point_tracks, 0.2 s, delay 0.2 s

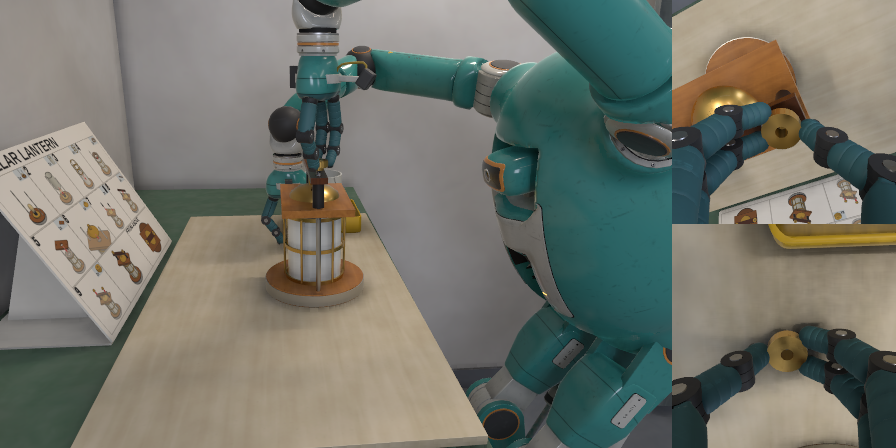R -99 27 1094, -1 95 32, 99 -3 12, 19, tips 0 -18 145, 12 18 146, -12 17 146. L -26 -98 775, -1 95 32, -35 30 -89, 19, tips 0 18 145, 12 -17 146, -12 -18 146. Base. Camera 403, 1 -95 -31
0: (287.1, 180.3, 1.056)
1: (279.0, 235.9, 1.092)
2: (297.4, 235.2, 1.097)
3: (0.000, -0.018, 0.145)
4: (0.012, 0.018, 0.146)
5: (-0.012, 0.017, 0.146)
10: (317.1, 74.1, 0.736)
11: (312.4, 159.9, 0.758)
12: (322.3, 155.1, 0.792)
13: (0.000, 0.018, 0.145)
14: (0.012, -0.017, 0.146)
15: (-0.012, -0.018, 0.146)
base: (0.000, 0.000, 0.000)

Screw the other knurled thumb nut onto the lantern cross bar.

0: (286.1, 151.9, 1.038)
1: (281.6, 209.3, 1.075)
2: (293.0, 209.0, 1.078)
3: (0.000, -0.007, 0.141)
4: (0.012, 0.008, 0.142)
5: (-0.012, 0.009, 0.143)
10: (317.3, 73.9, 0.736)
11: (314.5, 158.8, 0.764)
12: (320.5, 155.9, 0.785)
13: (0.000, 0.003, 0.139)
14: (0.012, -0.006, 0.142)
15: (-0.012, -0.006, 0.142)
